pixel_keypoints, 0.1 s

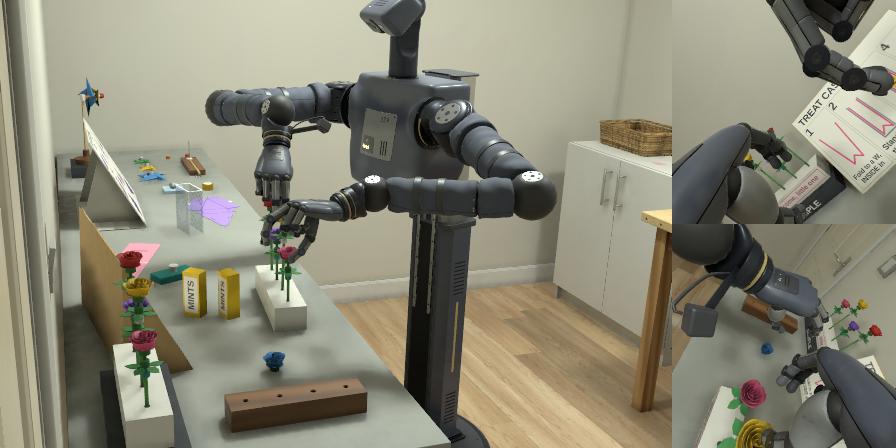R -116 -29 1743, -2 96 29, 0 29 -96, 50, tips 15 14 124, 24 79 125, 6 79 126, -10 40 66, -21 39 59. L -108 46 1587, -51 84 -18, 76 54 38, 50, tips 15 -15 124, 24 -79 126, 6 -79 125, -10 -40 66, -22 -39 59. Base. Camera 732, 2 -96 -29

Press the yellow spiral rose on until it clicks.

R444402502445478500444490503t499501500i500500500m500500500r500500500l500500500 L474458500459550500428520499t500500500i500500500m500501500r499500500l500500500 B500500500
